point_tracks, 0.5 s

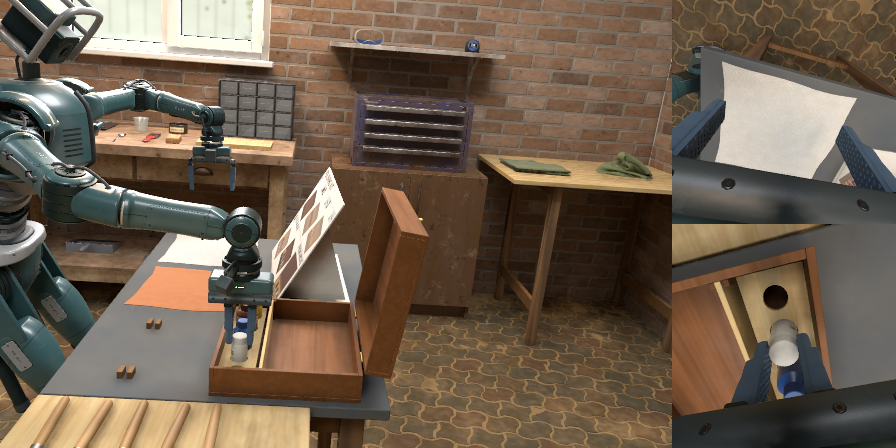R -176 206 1132, -7 96 28, -100 -6 -5, 26. L -377 -115 1885, -4 98 19, 100 2 8, 110. Base. Camera 1404, 7 -96 -28
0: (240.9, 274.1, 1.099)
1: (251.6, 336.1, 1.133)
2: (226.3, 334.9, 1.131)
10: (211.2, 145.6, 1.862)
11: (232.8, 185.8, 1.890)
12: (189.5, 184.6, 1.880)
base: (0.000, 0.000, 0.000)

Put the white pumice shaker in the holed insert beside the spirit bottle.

0: (241.0, 274.6, 1.099)
1: (250.4, 336.6, 1.133)
2: (227.6, 335.4, 1.131)
10: (210.7, 146.2, 1.874)
11: (231.6, 186.0, 1.911)
12: (189.1, 183.6, 1.905)
